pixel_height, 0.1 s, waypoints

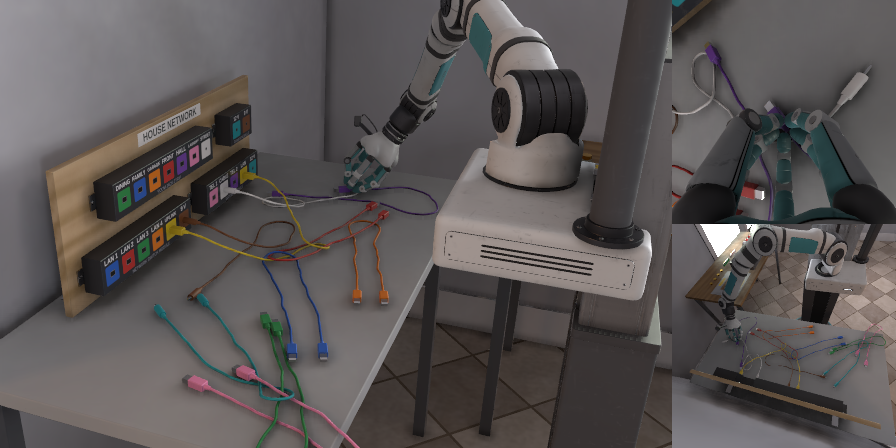R 61 684 1748, -57 82 4, 82 58 -5, 14, tips 0 -14 147, 14 -4 147, 10 13 147, -9 12 147, -14 -4 146. Base. Camera 707, 1 41 91, 100 -3 0

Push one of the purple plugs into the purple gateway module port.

R357183021500500500499t500500500i500500500m498499500r501500500l500500500 B500500500
